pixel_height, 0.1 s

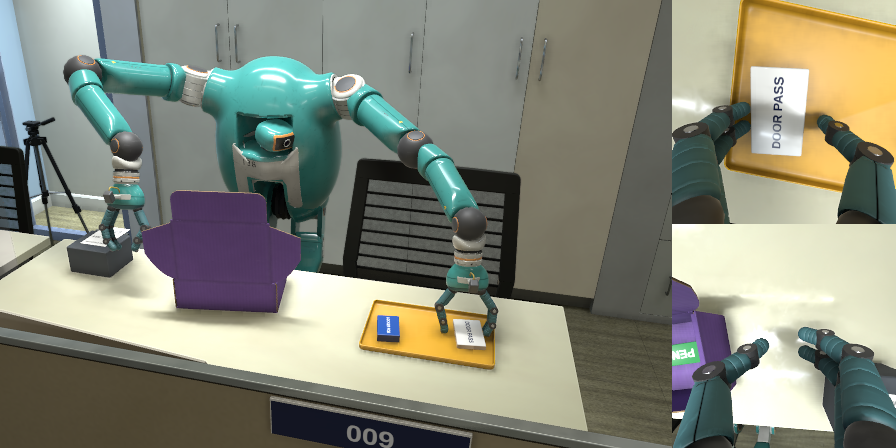R -495 630 1272, -2 94 -34, -99 3 15, 32, tips 0 -25 145, 12 24 147, -12 24 147. L 302 739 1106, 2 97 -22, -100 4 9, 75, tips 0 46 146, 12 -45 147, -12 -46 147. Base. Camera 762, 1 41 91, 100 -2 0

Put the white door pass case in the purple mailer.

R124244131500500500501t500500500i500500500m500500500 L464327022500500500495t500498500i500505500m500504500 B500500500
